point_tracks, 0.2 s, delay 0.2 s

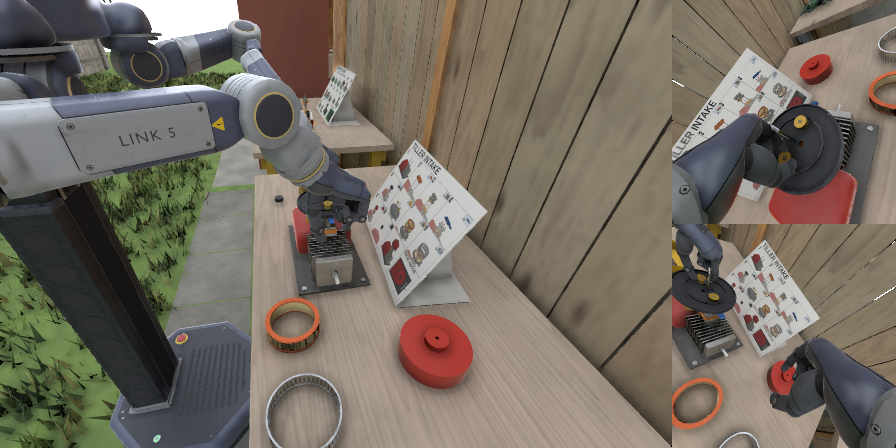R -3 9 496, -2 83 56, 80 -33 51, 22, tips 14 21 125, 16 72 125, 7 43 74, -10 41 66, -22 39 60. L -38 -93 827, -2 83 56, -89 -27 37, 5, tips 19 -34 123, 15 -63 124, 7 -44 63, -10 -41 57, -22 -41 52. Base. Camera 606, 1 -83 -56
0: (334.4, 159.7, 0.429)
1: (322.9, 232.6, 0.485)
2: (343.1, 224.1, 0.507)
3: (0.014, 0.021, 0.125)
4: (0.016, 0.072, 0.125)
5: (0.007, 0.043, 0.074)
6: (-0.010, 0.041, 0.066)
7: (-0.022, 0.039, 0.060)
10: (320.7, 147.1, 0.760)
11: (317.2, 188.3, 0.832)
12: (325.0, 190.3, 0.823)
13: (0.019, -0.034, 0.123)
14: (0.015, -0.063, 0.124)
15: (0.007, -0.044, 0.063)
16: (-0.010, -0.041, 0.057)
17: (-0.022, -0.041, 0.052)
base: (0.000, 0.000, 0.000)

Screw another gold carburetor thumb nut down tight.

0: (334.3, 159.8, 0.428)
1: (322.7, 232.8, 0.485)
2: (343.1, 224.2, 0.506)
4: (0.015, 0.073, 0.125)
10: (321.2, 146.4, 0.763)
11: (318.6, 187.7, 0.834)
12: (324.8, 189.4, 0.826)
13: (0.013, -0.050, 0.118)
14: (0.018, -0.046, 0.118)
15: (0.007, -0.045, 0.063)
16: (-0.010, -0.043, 0.056)
17: (-0.021, -0.042, 0.051)
